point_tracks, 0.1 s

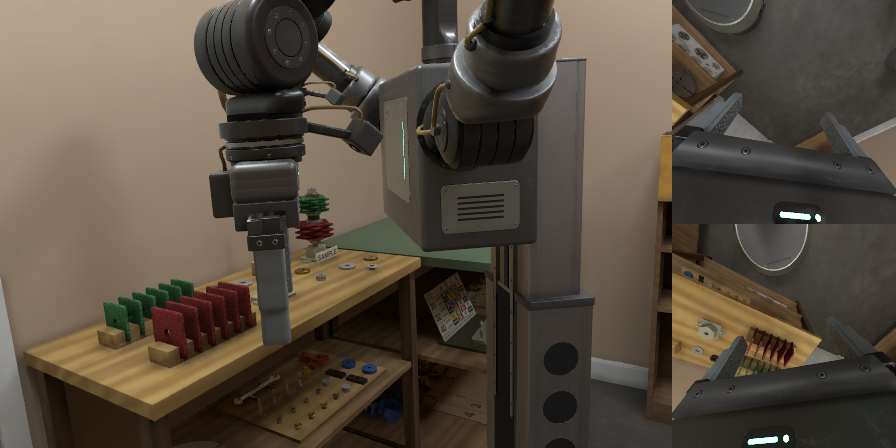R -74 -77 903, 6 98 19, 7 19 -98, 110. L -49 65 445, 6 98 19, 7 19 -98, 110. Base. Camera 418, -6 -98 -19
0: (286.4, 107.5, 0.880)
1: (292.3, 174.9, 0.966)
2: (291.7, 182.6, 0.839)
10: (265.4, 158.4, 0.422)
11: (274.8, 329.3, 0.381)
12: (280.3, 277.7, 0.509)
base: (0.000, 0.000, 0.000)

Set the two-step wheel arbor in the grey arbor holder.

0: (286.8, 107.3, 0.880)
1: (292.7, 174.8, 0.967)
2: (292.0, 182.5, 0.839)
10: (266.3, 157.8, 0.423)
11: (275.6, 328.4, 0.382)
12: (280.9, 277.2, 0.509)
base: (0.000, 0.000, -0.124)
